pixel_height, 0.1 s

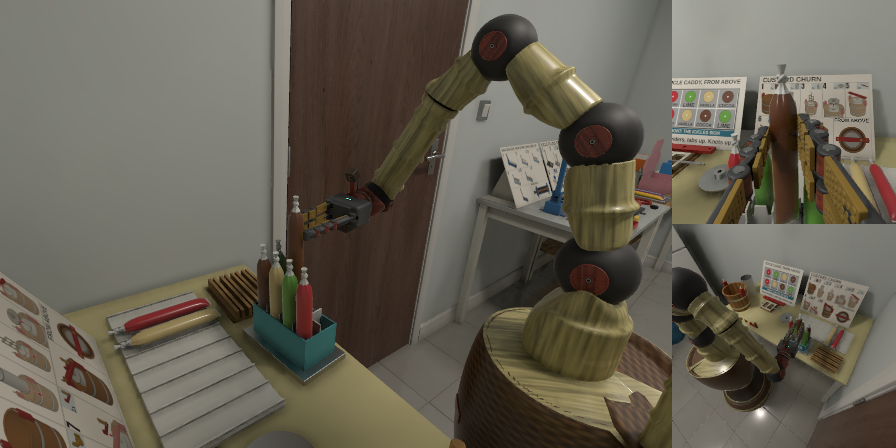R -45 292 687, -62 4 -79, -79 0 62, 29. Base. Camera 540, 3 37 93, 100 -7 0

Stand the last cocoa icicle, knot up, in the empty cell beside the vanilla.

R302232243500500500471 B500500500
